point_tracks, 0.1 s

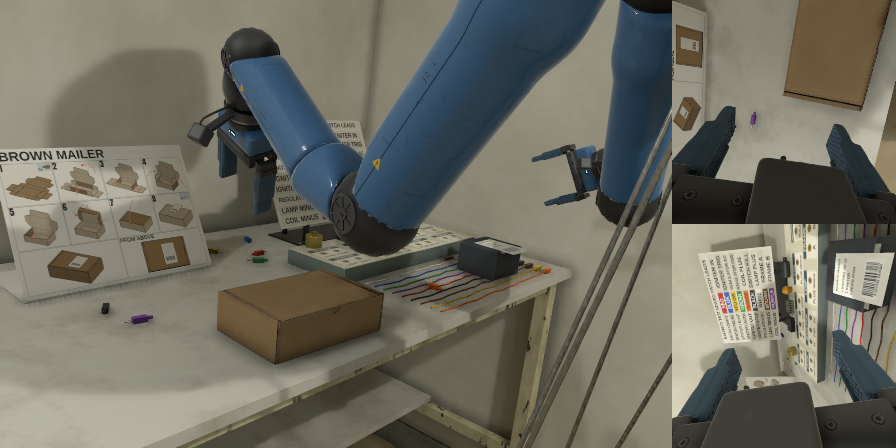R 483 -101 1448, -69 19 70, 29 96 2, 94. L -145 -59 994, -13 75 65, 60 58 -55, 94. Base. Camera 467, 9 -97 -23
0: (595.2, 165.8, 1.364)
1: (537.4, 155.4, 1.447)
2: (551.3, 202.8, 1.449)
10: (246.7, 120.6, 0.917)
11: (262.9, 205.8, 0.963)
12: (225.5, 166.5, 1.026)
base: (0.000, 0.000, 0.000)

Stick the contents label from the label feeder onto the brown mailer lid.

0: (605.3, 164.1, 1.377)
1: (549.8, 151.6, 1.466)
2: (559.4, 199.5, 1.462)
10: (246.8, 120.6, 0.917)
11: (263.0, 205.8, 0.963)
12: (225.6, 166.5, 1.026)
